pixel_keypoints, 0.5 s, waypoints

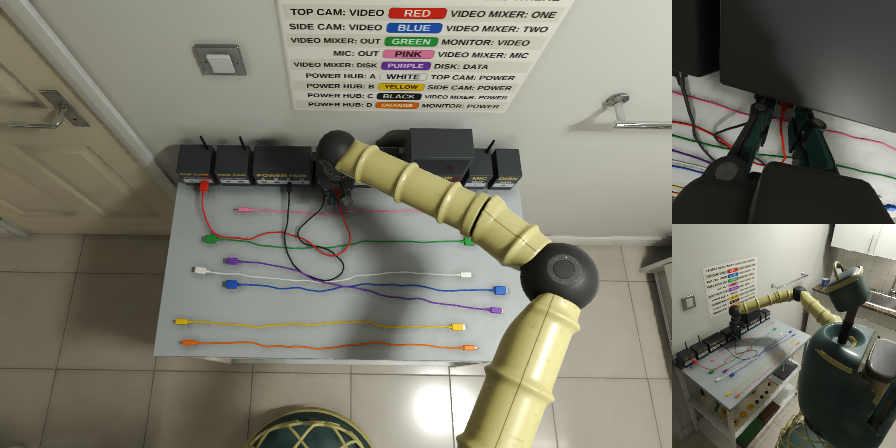R 4 -79 1163, 0 32 95, 100 1 -1, 26. Base. Camera 1119, 0 -33 -94

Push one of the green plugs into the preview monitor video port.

R506427468494456472517457471 B500500500
